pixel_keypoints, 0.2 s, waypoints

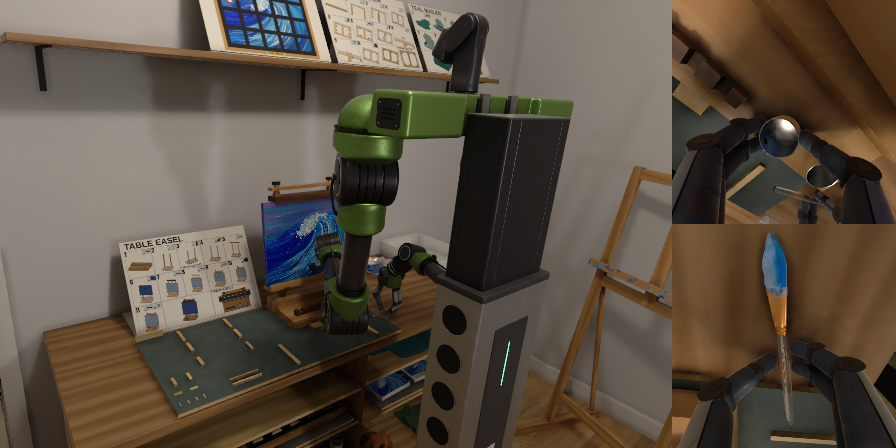R 177 304 1621, -11 97 22, 78 23 -58, 14, tips 0 -16 145, 12 15 147, -12 15 147. L -11 259 1566, -3 95 30, 22 -29 93, 32, tips 0 23 144, 12 -27 147, -12 -25 146. Base. Camera 773, 6 -95 -29

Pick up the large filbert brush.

R553578500545623498551626502t500504500i500495500m500495500 L497564501497606503494618497t500501500i500499500m500499500 B500500500
